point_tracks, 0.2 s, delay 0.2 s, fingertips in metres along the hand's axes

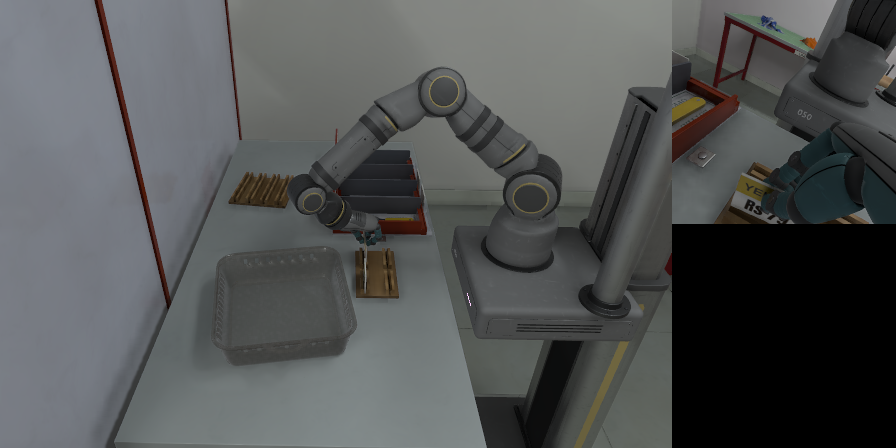R 65 34 1149, 8 55 83, 100 -1 -9, 0, tips 12 33 105, 20 43 106, 5 45 105. Base. Camera 731, 0 -83 -55
0: (362.2, 207.3, 1.049)
1: (359.8, 238.5, 1.150)
2: (368.8, 238.4, 1.148)
3 thumb: (0.012, 0.033, 0.105)
4 index: (0.020, 0.043, 0.106)
5 middle: (0.005, 0.045, 0.105)
base: (0.000, 0.000, 0.000)

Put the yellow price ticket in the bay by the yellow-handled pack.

0: (363.9, 189.5, 1.059)
1: (369.9, 222.5, 1.157)
2: (378.3, 224.5, 1.149)
3 thumb: (0.014, 0.041, 0.102)
4 index: (0.019, 0.042, 0.104)
5 middle: (0.005, 0.042, 0.104)
